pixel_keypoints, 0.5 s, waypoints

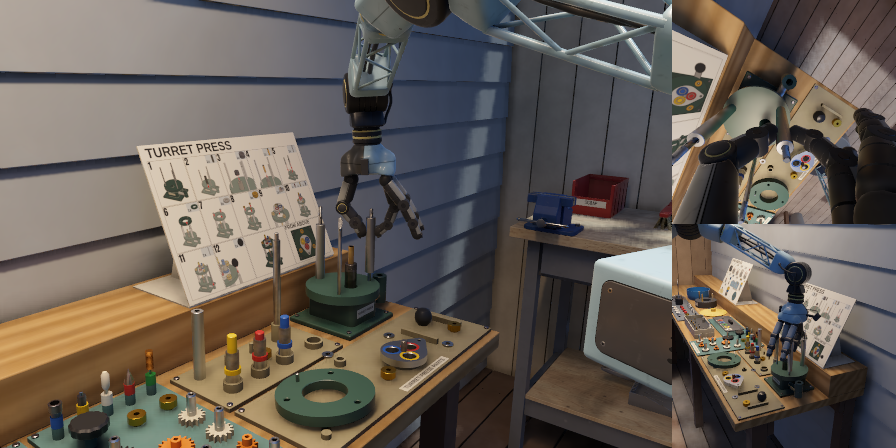R 73 7 1228, 5 97 23, 99 -2 -17, 12, tips 0 -19 175, 30 99 175, 0 16 177, -30 97 176. Camera 488, 2 -97 -24

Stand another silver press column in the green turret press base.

R531418500524503500542502500t500499500i500500500m500501500r500500500
